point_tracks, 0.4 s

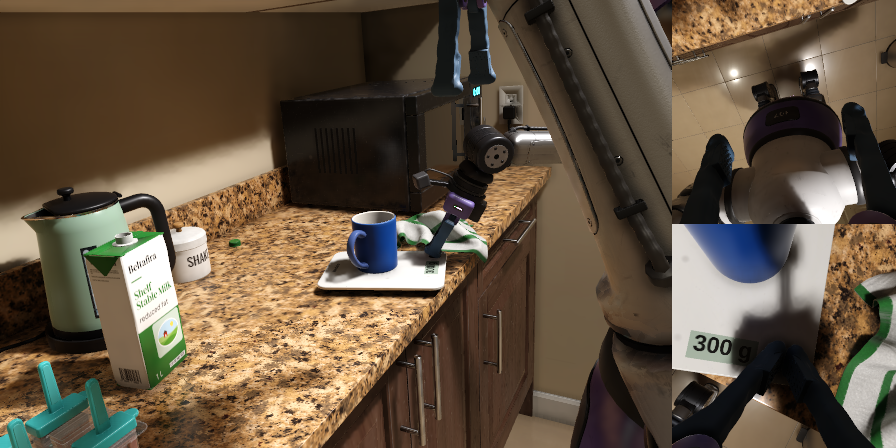R 184 46 1035, -37 84 40, 27 -32 91, 0. L 139 -156 592, 9 95 30, 51 -31 80, 100. Camera 409, -9 -95 -30
0: (463.0, 192.4, 0.986)
1: (432.7, 249.4, 1.025)
2: (433.9, 245.5, 1.044)
10: (462.1, -45.1, 0.556)
11: (481.4, 72.5, 0.640)
12: (444.8, 83.4, 0.544)

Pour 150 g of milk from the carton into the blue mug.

0: (459.3, 173.2, 0.941)
1: (423.7, 235.8, 0.964)
2: (428.1, 224.9, 1.017)
10: (461.8, -45.1, 0.556)
11: (481.2, 72.5, 0.641)
12: (444.6, 83.3, 0.545)
